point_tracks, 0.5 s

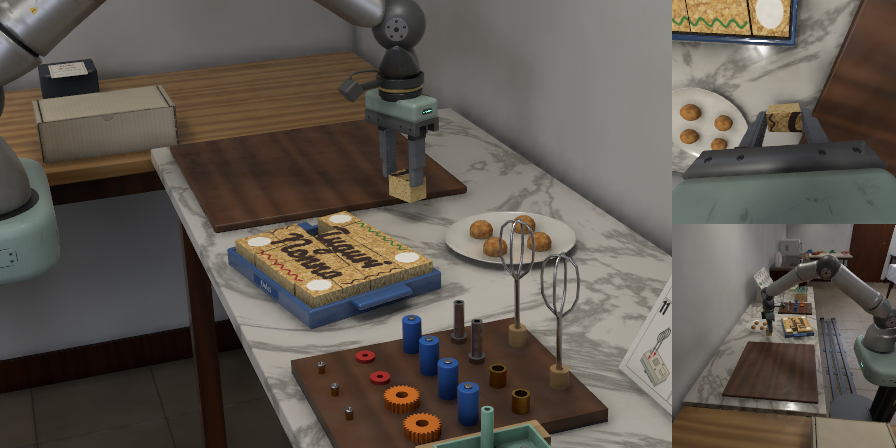R 99 -76 1639, 5 92 38, -62 -27 74, 49. Base. Camera 1441, -5 -92 -38
0: (399.6, 94.0, 1.594)
1: (417.5, 177.8, 1.614)
2: (386.7, 166.8, 1.665)
base: (0.000, 0.000, 0.000)

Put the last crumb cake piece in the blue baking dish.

0: (385.7, 83.3, 1.575)
1: (390.1, 170.4, 1.587)
2: (388.3, 156.1, 1.650)
